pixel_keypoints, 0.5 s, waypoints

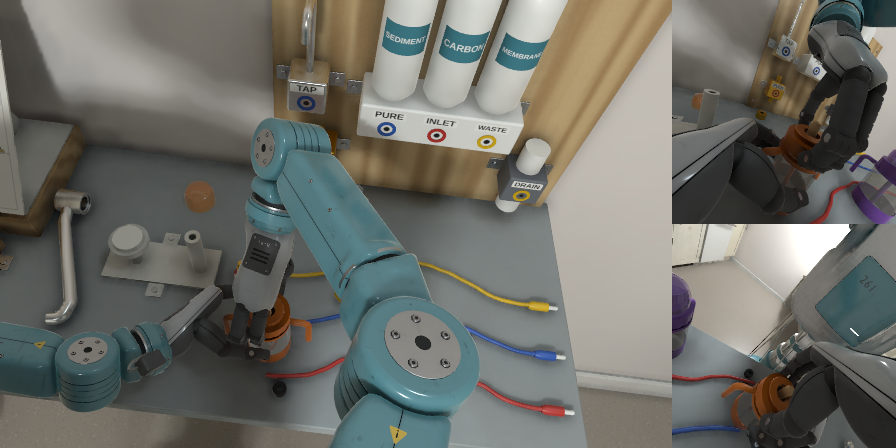R -89 114 678, -8 56 82, -37 75 -55, 52, tips 15 12 124, 21 79 125, 4 78 125. L -98 143 725, 87 34 36, -8 81 -57, 51, tips 16 -12 124, 21 -79 125, 4 -79 126. Base. Camera 731, 8 -57 -82

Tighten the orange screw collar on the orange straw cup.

R427561501450619485409644517t502535492i499478496m501487498 L344617500425683506431626495t503466492i500521495m500512498 B500500500
